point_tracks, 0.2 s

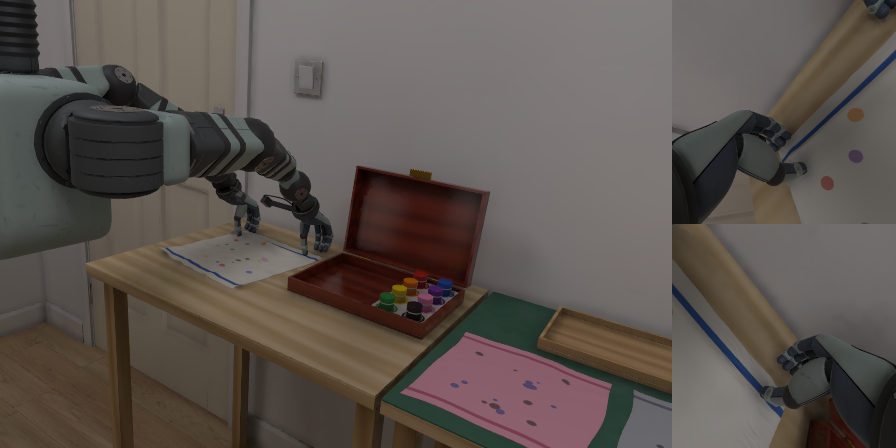R -60 61 1318, -8 95 29, 56 -20 80, 37, tips 13 15 105, 17 64 105, 3 64 105, -10 64 102. L -238 17 1415, -8 95 29, -57 20 -79, 36, tips 12 -15 104, 17 -64 105, 4 -63 105, -11 -64 102. Base. Camera 470, 8 -95 -30
0: (314.0, 200.9, 1.282)
1: (303.9, 250.6, 1.295)
2: (317.6, 245.1, 1.340)
3: (0.013, 0.015, 0.105)
4: (0.017, 0.064, 0.105)
5: (0.003, 0.064, 0.105)
6: (-0.010, 0.064, 0.102)
10: (246.5, 185.2, 1.379)
11: (237.7, 231.5, 1.392)
12: (252.6, 227.1, 1.437)
13: (0.012, -0.015, 0.104)
14: (0.017, -0.064, 0.105)
15: (0.004, -0.063, 0.105)
16: (-0.011, -0.064, 0.102)
base: (0.000, 0.000, 0.000)

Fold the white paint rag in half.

0: (317.4, 200.8, 1.292)
1: (307.2, 250.0, 1.306)
2: (320.9, 244.5, 1.351)
5: (0.003, 0.064, 0.106)
10: (248.3, 184.9, 1.384)
11: (239.4, 231.1, 1.397)
12: (254.5, 226.7, 1.442)
13: (0.012, -0.014, 0.104)
16: (-0.011, -0.063, 0.102)
